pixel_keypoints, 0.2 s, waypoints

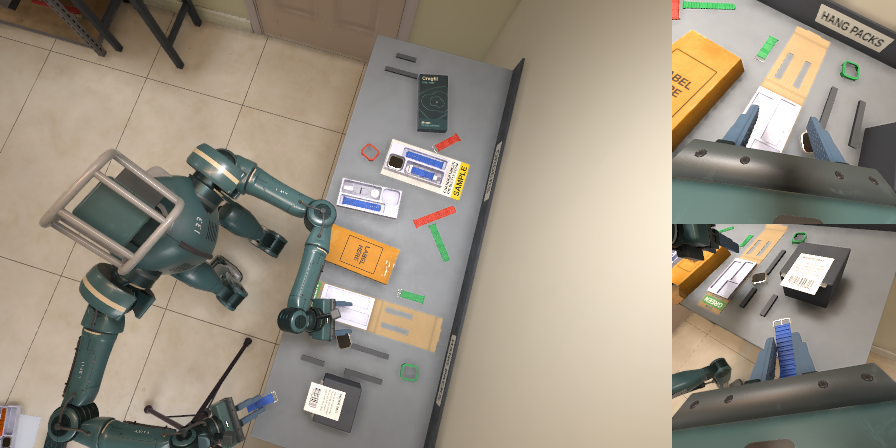R -217 506 1047, 71 -16 68, 36 92 -17, 23. L 34 279 1113, 70 14 70, -2 98 -17, 67. Base. Camera 1243, 0 -18 -98

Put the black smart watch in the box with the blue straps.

R375801492416765490418784491 L478669508507680512504637512 B500500500
